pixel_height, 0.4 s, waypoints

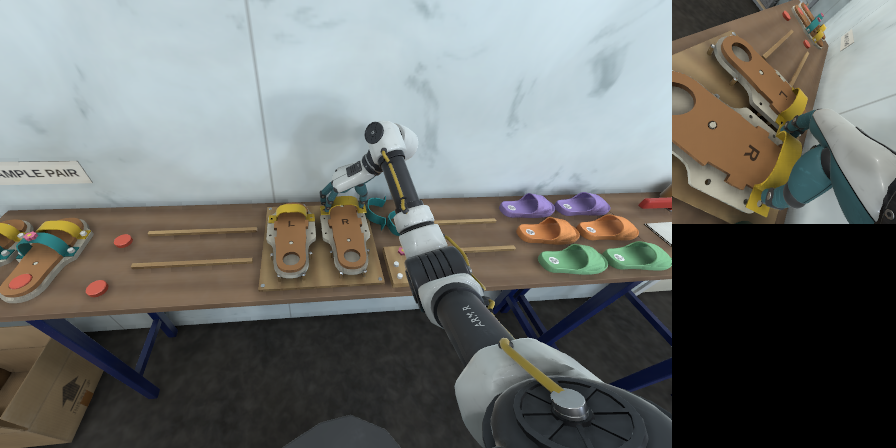R 47 506 582, -2 98 17, -99 0 -12, 79, tips 15 2 124, 24 96 127, 6 95 125, -10 42 56, -22 42 51. Base. Head -30 40. Camera 583, 3 71 71, 100 -5 0

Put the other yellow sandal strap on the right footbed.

R344206068500500500485t501514500i500496501m500491500r500501500l500500500 B500500500 E501500
